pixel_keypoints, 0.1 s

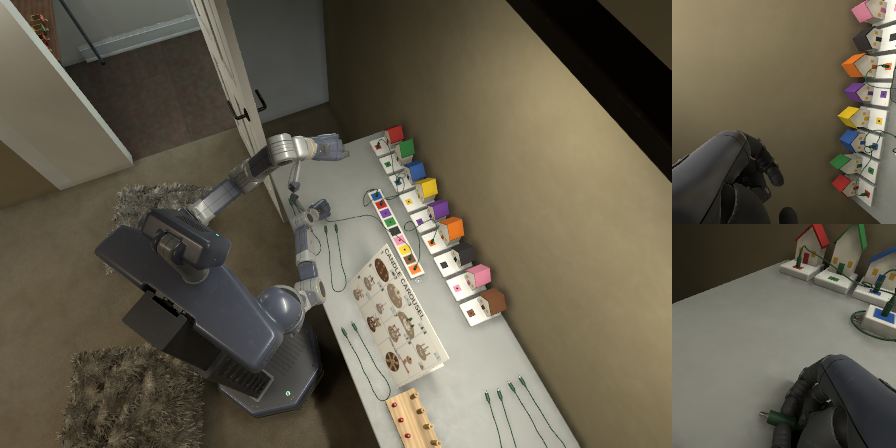R -87 -68 1838, -23 5 97, 82 -52 22, 0, tips 18 35 105, 19 56 107, 7 44 68, -10 40 61, -21 40 55. L -14 -220 1290, 7 -24 97, -100 -5 6, 12, tips 18 -28 106, 18 -65 107, 7 -44 75, -10 -41 66, -21 -39 59. Base. Camera 1607, -3 -45 -89

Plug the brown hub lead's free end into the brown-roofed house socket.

R484470496478475497480473495t500504497i501494497m500500498r500500498l500500498 L491395500488390500502391500t500501500i500500500m500500499r500500500l500500500 B500500500
